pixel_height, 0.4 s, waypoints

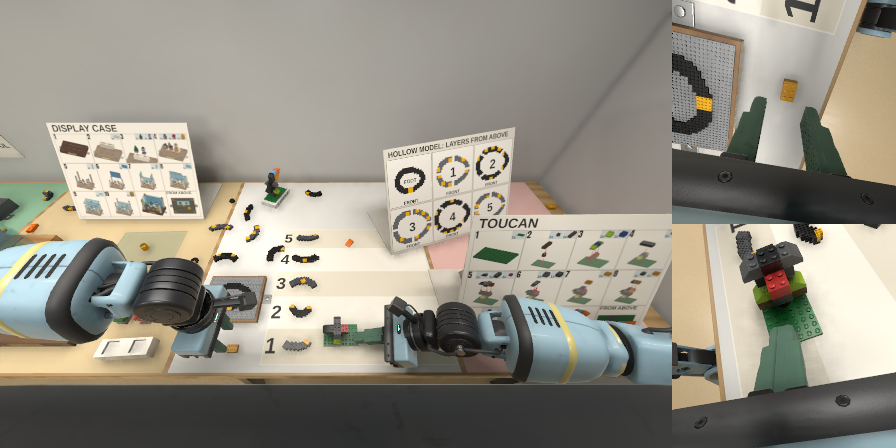R 54 570 168, -80 60 10, 13 1 99, 0. L -232 518 154, 0 100 0, -1 0 -100, 33. Base. Head 0 48. Camera 588, 0 74 67, 100 0 0

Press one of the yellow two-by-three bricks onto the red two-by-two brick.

R359337013500498498500 L223337066500502500500 B501500500 E503500
